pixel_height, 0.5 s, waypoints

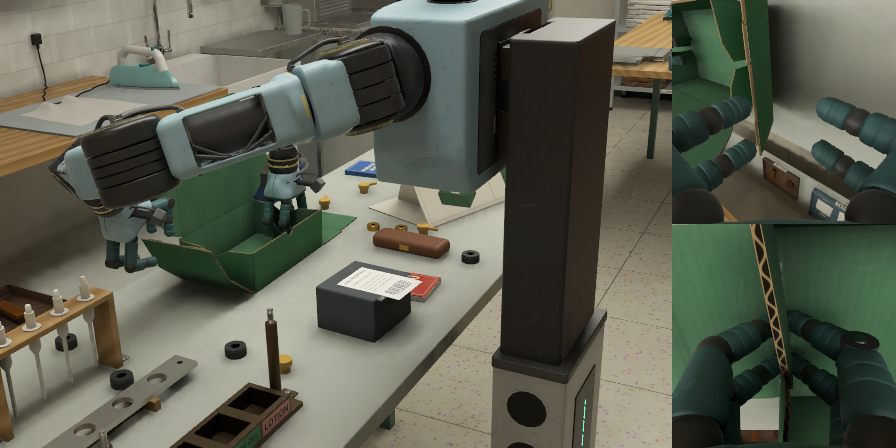R -123 642 1626, 0 100 0, -49 0 -87, 0, tips 19 -5 130, 19 8 131, -19 7 128, -19 -5 127. L -315 534 1300, 30 80 52, -40 60 -70, 41, tips 19 28 113, 19 -29 113, -19 -28 113, -19 29 113. Base. Camera 662, -1 36 93, 100 4 0

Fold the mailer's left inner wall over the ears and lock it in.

R287233016500500500500t500524485i500464474m500473483r500526483 L172272070520499489499t500500500i500500500m500500500r500500500 B500500500
